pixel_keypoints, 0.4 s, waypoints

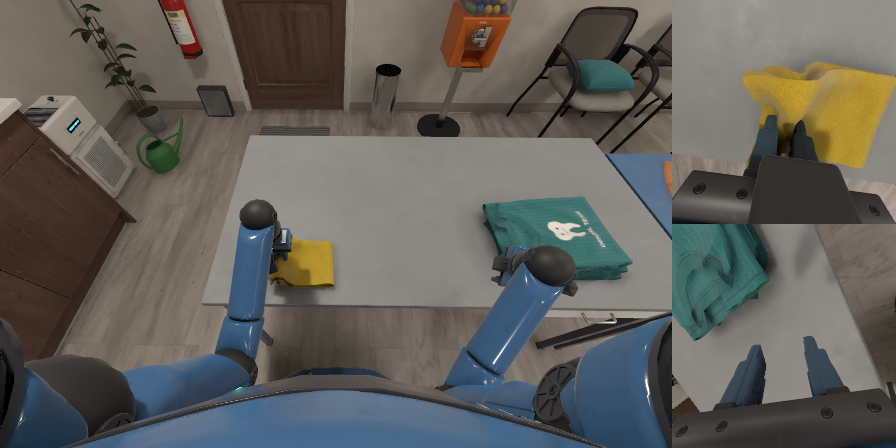R 430 120 709, 20 20 96, -31 94 -13, 44. L -163 90 792, 3 48 88, 100 -3 -2, 18. Base. Head 0 56. Camera 1565, 0 -56 -83

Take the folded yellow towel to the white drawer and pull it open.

R684564500 L434517495449543496438544496 B500500500 E499500
